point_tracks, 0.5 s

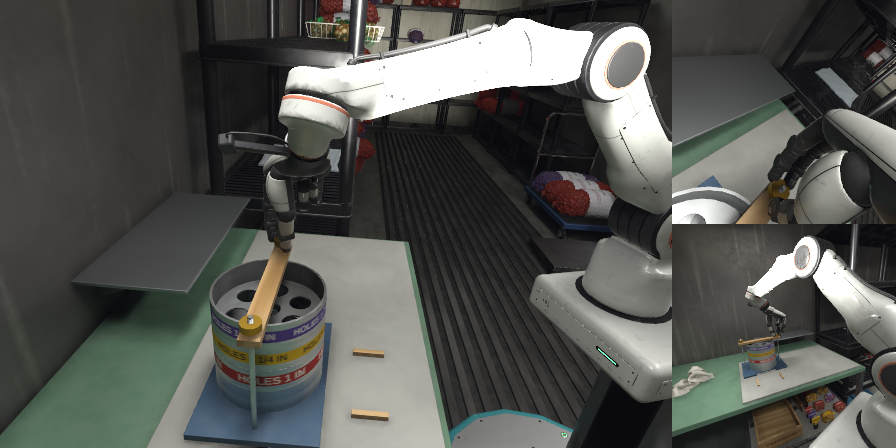R -97 22 738, -7 90 44, -27 -44 86, 17, tips 18 47 176, 35 83 178, 9 87 179, -14 61 79, -31 59 72. Base. Camera 571, 6 -90 -43
0: (281.8, 171.8, 0.685)
1: (282.6, 240.0, 0.722)
2: (279.5, 230.5, 0.754)
3: (0.018, 0.047, 0.176)
4: (0.035, 0.083, 0.178)
5: (0.009, 0.087, 0.179)
6: (-0.014, 0.061, 0.079)
7: (-0.031, 0.059, 0.072)
base: (0.000, 0.000, 0.000)

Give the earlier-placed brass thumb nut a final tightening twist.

0: (281.5, 171.8, 0.686)
1: (280.7, 238.0, 0.728)
2: (282.1, 232.5, 0.748)
3: (0.032, 0.077, 0.165)
4: (0.030, 0.064, 0.170)
5: (0.008, 0.068, 0.171)
7: (-0.030, 0.059, 0.073)
